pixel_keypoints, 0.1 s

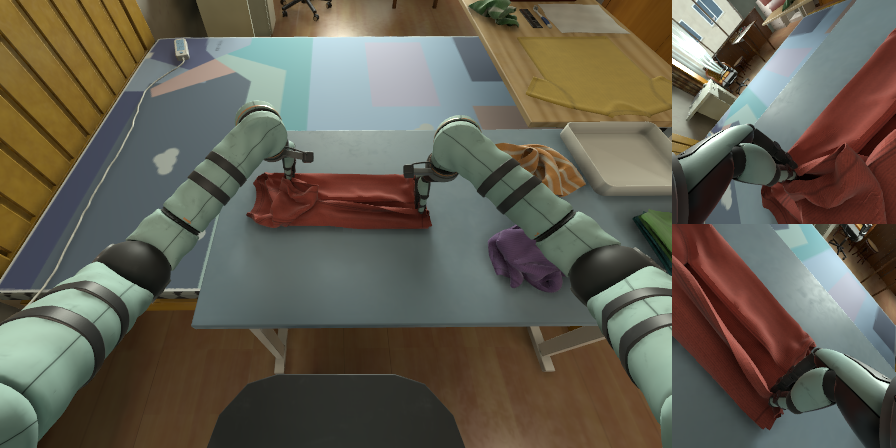R 192 -39 682, 0 85 52, 0 -52 85, 0, tips 13 34 105, 18 43 106, 4 41 106. L -108 -113 697, -1 66 75, -6 75 -66, 0, tips 11 -37 105, 18 -43 105, 4 -44 105. Base. Head 0 50. Camera 1371, 0 -55 -83

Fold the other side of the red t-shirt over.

R589400518583479511581473511t504532483i498480489m501488493 L449361528453433522456423528t506471483i498519490m500510494 E500499
